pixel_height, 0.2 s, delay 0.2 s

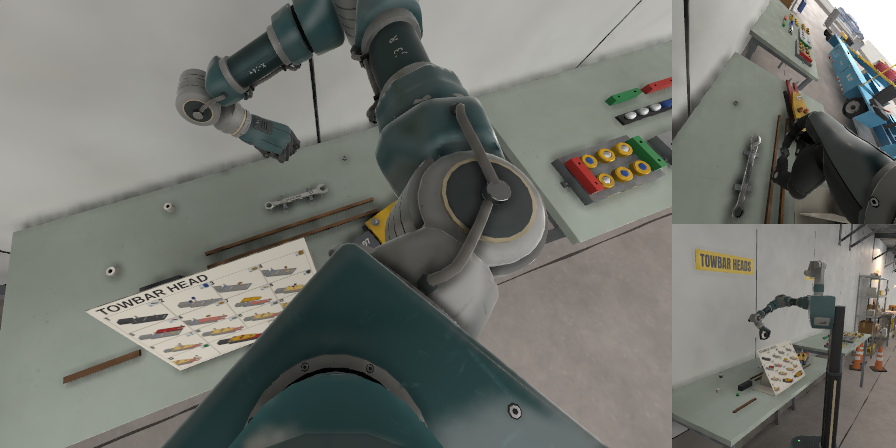R -140 516 386, 1 100 -1, 100 -1 7, 5, tips 17 32 106, 19 60 108, 7 45 62, -10 43 56, -22 42 51. Base. Head -49 69. Camera 735, 0 93 36, 100 0 0

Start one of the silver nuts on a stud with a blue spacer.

R281155219500500500495t500505497i501492496m500500500r500499500l500500500 B490486491 E500500
